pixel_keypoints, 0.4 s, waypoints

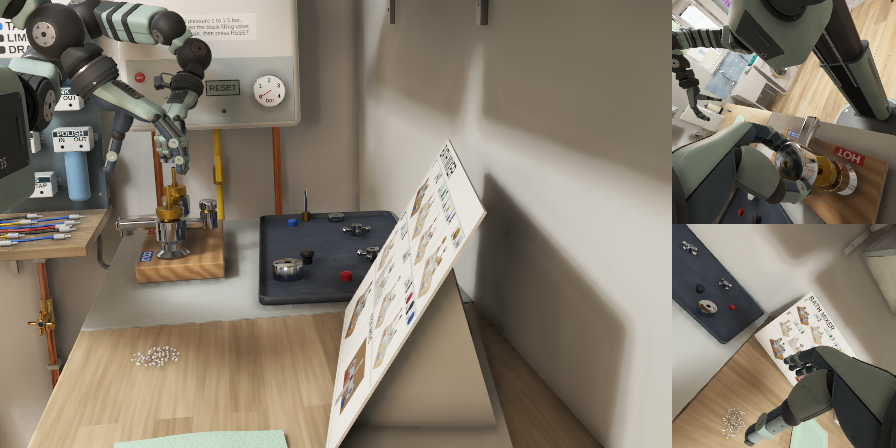R -254 -78 1019, 2 97 26, 100 -2 -1, 81, tips 13 -10 103, 18 89 104, 3 90 105, -11 90 102. L -319 -145 1491, 3 97 26, 26 -26 93, 47, tips 13 -10 105, 20 -70 105, 5 -70 105, -9 -35 47. Base. Camera 433, -2 -97 -26

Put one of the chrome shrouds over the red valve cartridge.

R303276499274413499348411499 L331302500342389495330397505t501484498i499507499m500508498r500500500 B500500500
